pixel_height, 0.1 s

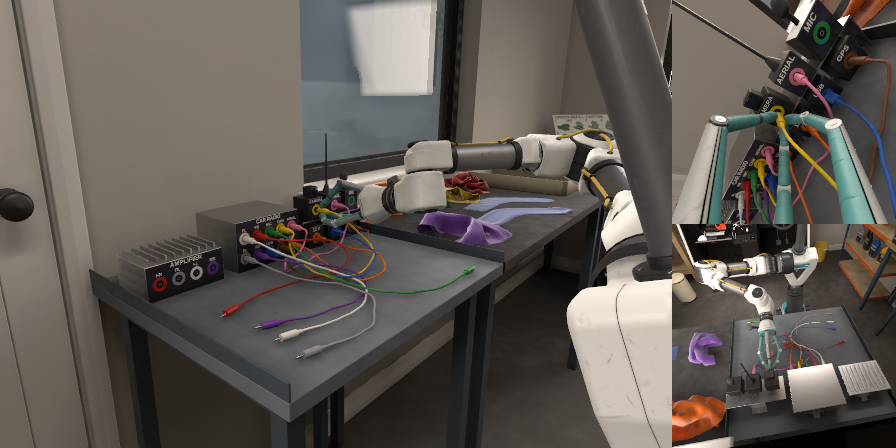R -28 264 1076, -69 30 66, 21 95 -21, 5, tips 0 -17 198, 5 2 199, -3 2 199. Base. Camera 357, 0 26 97, 100 0 0

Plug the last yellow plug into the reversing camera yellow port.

R322213091500500500505t500511497i484491493m516489492 B500500500
